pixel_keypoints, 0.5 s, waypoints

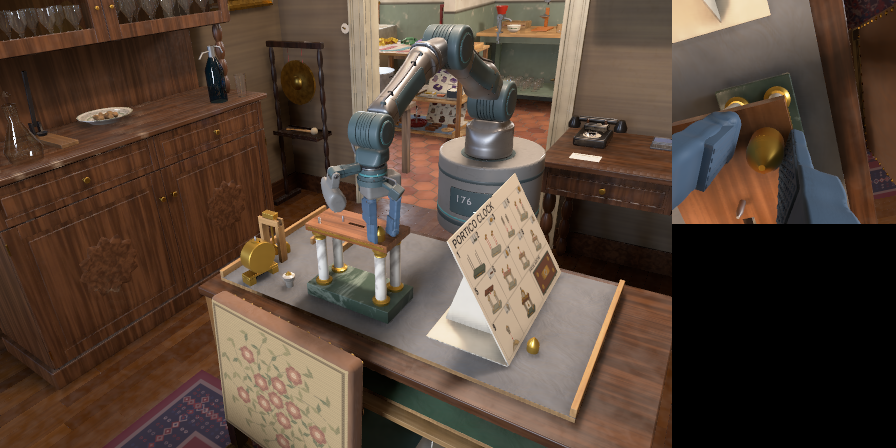R 89 27 1168, 6 89 46, -92 23 -33, 34. Base. Camera 796, -6 -89 -45

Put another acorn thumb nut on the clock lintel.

R539416475550487476529495475 B500500500
